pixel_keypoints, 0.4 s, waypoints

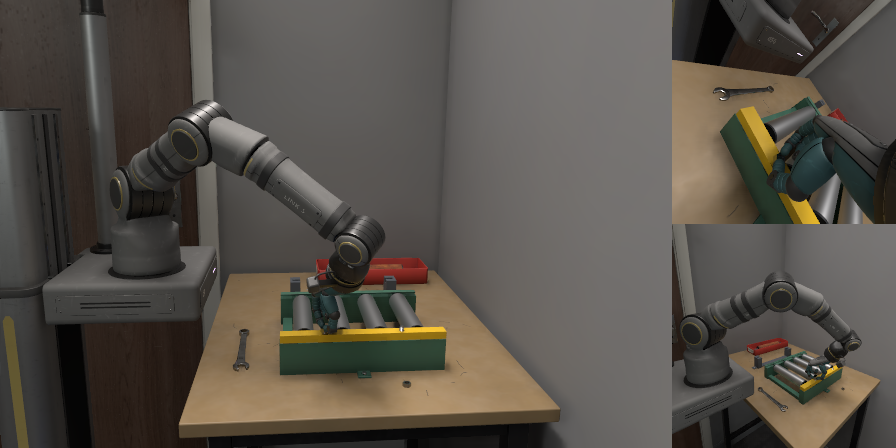R -19 191 970, -1 98 21, -42 -19 89, 3, tips 15 27 90, 15 48 92, 5 36 59. Base. Camera 465, 1 -98 -21

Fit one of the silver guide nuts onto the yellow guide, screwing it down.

R488561497486661501491656495t502517491i504483489m500500496
